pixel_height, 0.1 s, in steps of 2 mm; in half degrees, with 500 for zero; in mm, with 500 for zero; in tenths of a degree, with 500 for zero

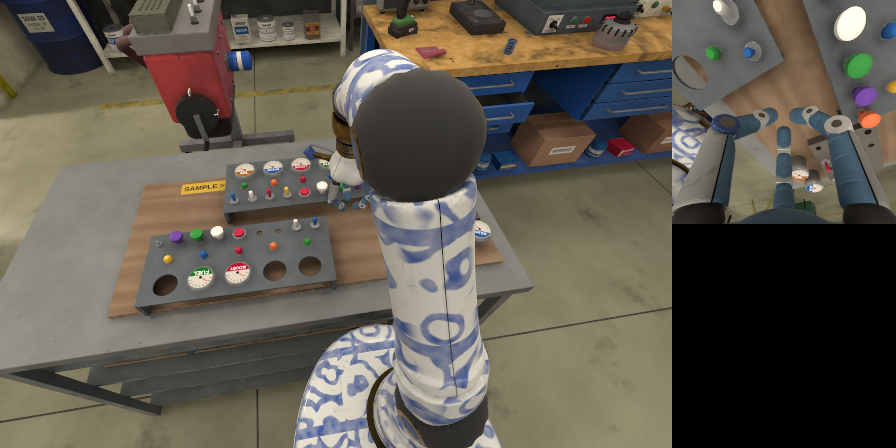R 30 548 477, 0 100 -3, 77 2 64, 17, tips 0 -17 146, 14 8 146, -14 8 147. Base. Camera 1543, 0 80 60, 100 0 0

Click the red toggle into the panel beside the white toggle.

R372198497500500500501t500500500i501500500m500500500 B500500500
